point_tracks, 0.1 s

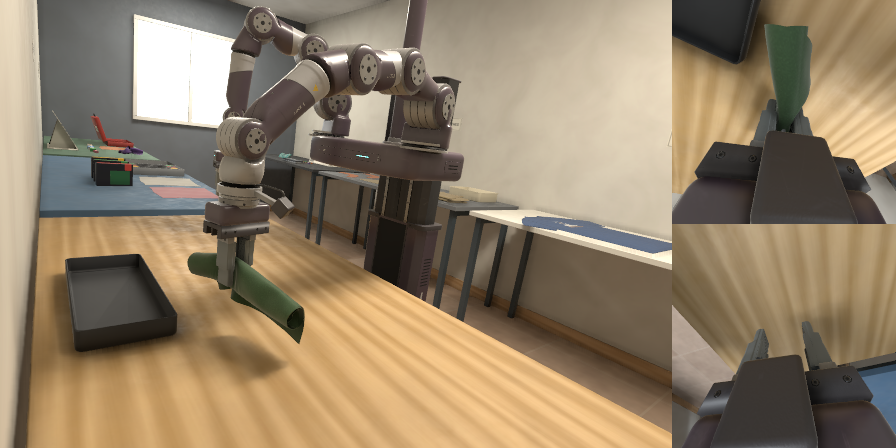R -333 -99 1235, -13 97 21, -88 -1 -47, 50. L -170 85 663, -12 97 20, 64 -8 77, 23. Base. Camera 1145, 12 -97 -22
0: (230.3, 152.1, 1.209)
1: (238.8, 191.6, 1.251)
2: (216.0, 190.5, 1.218)
10: (237.9, 203.5, 0.639)
11: (243.6, 271.9, 0.680)
12: (222.1, 276.7, 0.647)
base: (0.000, 0.000, 0.000)

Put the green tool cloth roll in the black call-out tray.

0: (230.0, 152.2, 1.209)
1: (238.5, 191.7, 1.251)
2: (215.7, 190.6, 1.218)
10: (237.5, 203.5, 0.639)
11: (242.2, 272.2, 0.678)
12: (223.0, 276.5, 0.648)
base: (0.005, -0.002, -0.011)
